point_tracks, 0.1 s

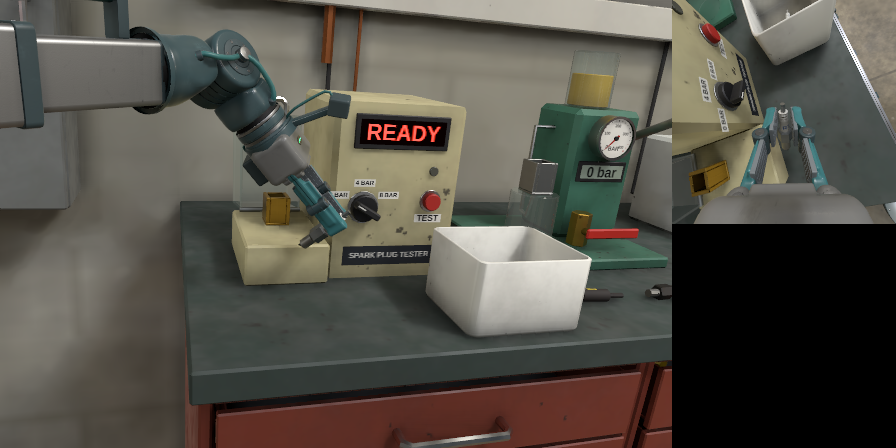R -4 -9 726, 56 72 40, -4 50 -86, 17. Camera 320, 8 -95 -29
0: (276.0, 143.7, 0.679)
1: (332.8, 209.2, 0.742)
2: (331.6, 223.2, 0.710)

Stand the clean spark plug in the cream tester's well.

0: (247.8, 134.4, 0.694)
1: (315.1, 190.5, 0.754)
2: (316.1, 197.5, 0.737)
